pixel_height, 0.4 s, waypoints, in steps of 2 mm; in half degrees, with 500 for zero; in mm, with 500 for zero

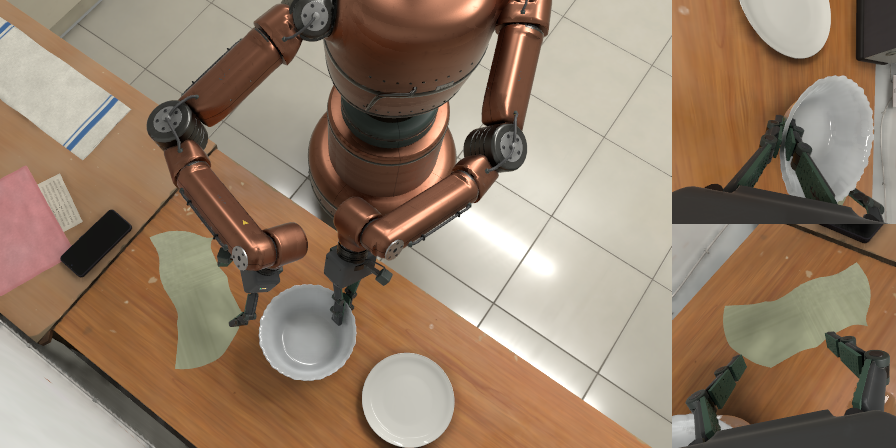R -235 1447 410, -51 85 -13, -24 0 97, 129. L 14 1445 361, -12 87 -49, -77 -39 -51, 6. Camera 2257, 0 93 37, 100 0 0

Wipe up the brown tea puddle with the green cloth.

R218301384500500500500 L366322431499500501494
